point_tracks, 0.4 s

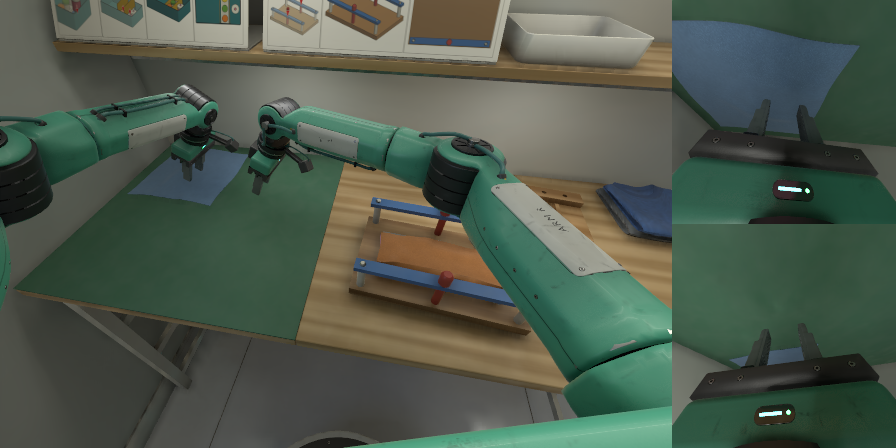R -195 -104 746, -39 54 74, -29 69 -66, 41. L -392 -146 787, -39 54 74, -29 69 -66, 40. Base. Head -6 46. Camera 515, 0 -70 -72
0: (270.5, 149.0, 0.657)
1: (265.5, 176.1, 0.766)
2: (254.7, 190.1, 0.726)
10: (193.7, 136.5, 0.698)
11: (185.6, 176.4, 0.768)
12: (199.2, 164.0, 0.807)
base: (0.000, 0.000, 0.000)
head: (-0.100, 0.800)

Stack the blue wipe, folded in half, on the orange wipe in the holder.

0: (270.1, 149.4, 0.662)
1: (265.2, 176.4, 0.771)
2: (254.5, 190.2, 0.731)
10: (193.8, 137.1, 0.704)
11: (185.9, 176.8, 0.773)
12: (199.3, 164.5, 0.813)
base: (0.061, 0.020, 0.059)
head: (-0.098, 0.799)
